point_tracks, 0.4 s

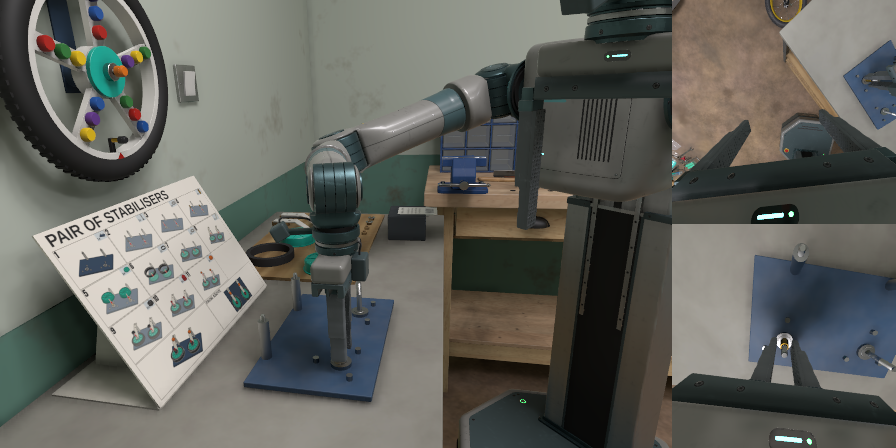R 9 195 710, 4 95 30, 23 -30 93, 26. L 250 4 420, 4 96 29, -72 -17 67, 128. Base. Camera 442, -4 -95 -29
0: (337.2, 276.5, 0.675)
1: (337.3, 354.0, 0.689)
2: (343.5, 338.1, 0.732)
10: (618.6, 94.2, 0.385)
11: (521.9, 214.2, 0.470)
12: (700.3, 242.8, 0.370)
base: (0.000, 0.000, 0.000)

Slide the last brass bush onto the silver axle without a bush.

0: (337.3, 272.4, 0.674)
1: (337.3, 350.2, 0.688)
2: (343.5, 334.5, 0.730)
10: (618.6, 94.1, 0.385)
11: (521.8, 214.0, 0.470)
12: (700.2, 242.6, 0.371)
